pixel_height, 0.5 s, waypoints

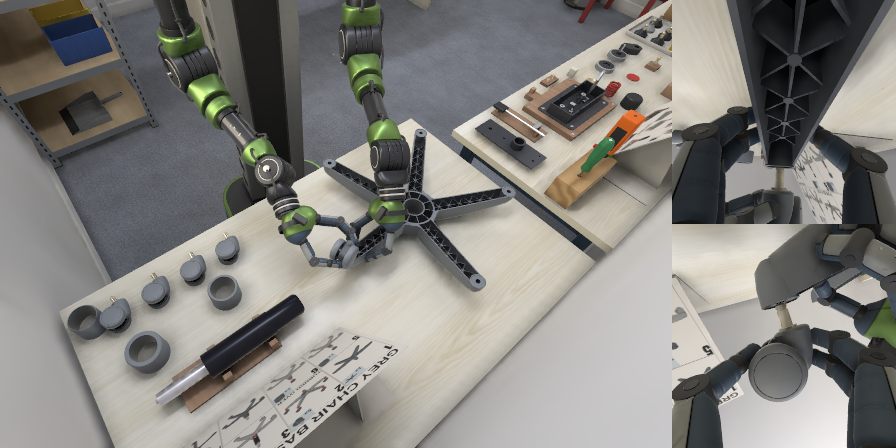R 49 723 420, 86 26 -44, 49 -23 84, 44, tips 0 -30 145, 12 31 146, -12 30 146. L 99 795 466, -45 79 -42, 69 0 -73, 29, tips 0 23 145, 12 -23 147, -12 -23 147. Base. Camera 855, 4 83 56, 100 -4 0

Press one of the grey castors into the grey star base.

R342258096500500500485t500522494i500482496m500479494 L361249060500500500485t500476491i500519493m500518494 B500500500
